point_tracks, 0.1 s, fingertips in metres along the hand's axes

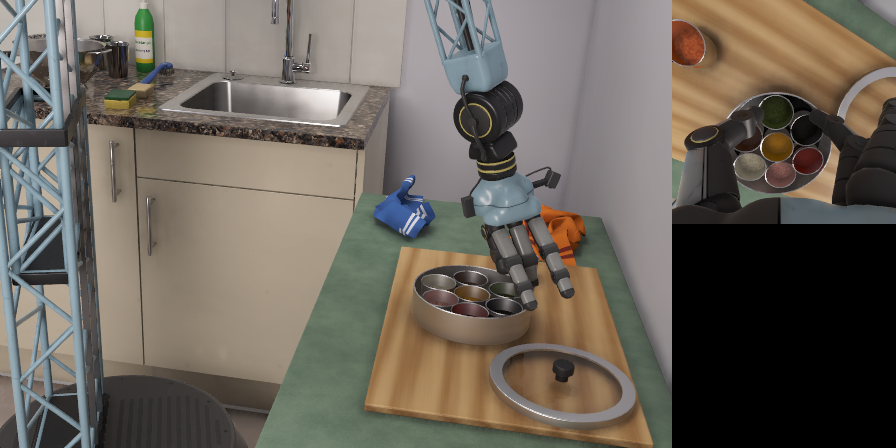R 291 79 1324, 22 90 38, 23 33 -92, 63, tips 0 -40 176, 30 124 157, 0 46 178, -30 124 157. Camera 642, 5 -93 -37
0: (502.0, 204.6, 1.279)
1: (501.7, 261.5, 1.362)
2: (523.7, 280.8, 1.286)
3 thumb: (0.000, -0.040, 0.176)
4 index: (0.030, 0.124, 0.157)
5 middle: (0.000, 0.046, 0.178)
6 ring: (-0.030, 0.124, 0.157)

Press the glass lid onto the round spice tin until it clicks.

0: (509.0, 203.7, 1.241)
1: (515.0, 262.8, 1.320)
2: (530.9, 283.1, 1.242)
